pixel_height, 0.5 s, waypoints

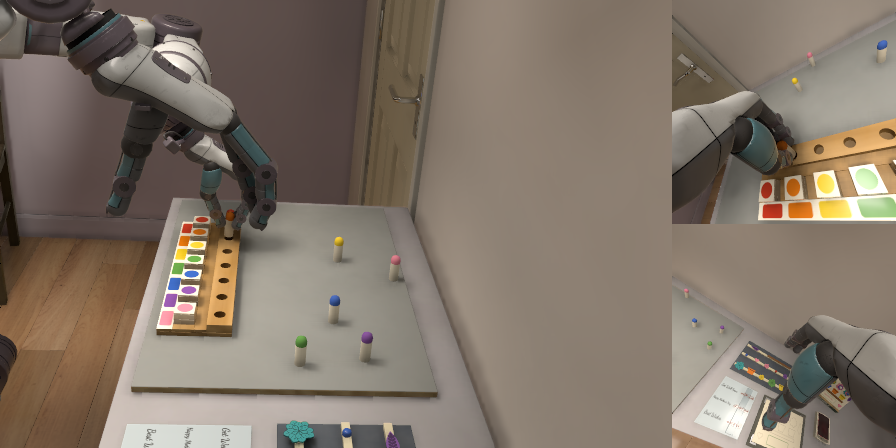R -126 333 705, 0 100 0, 100 0 7, 119, tips 21 -14 152, 30 130 154, 6 130 155. L -157 642 1305, 1 100 0, -94 1 -33, 6, tips 21 -43 153, 35 -71 155, 8 -69 154. Base. Camera 722, 3 44 90, 100 -8 0

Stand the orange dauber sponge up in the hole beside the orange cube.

R188202389500500500500t500500500 L228218076494500506494t501491498i498507498m501502500 B500500500
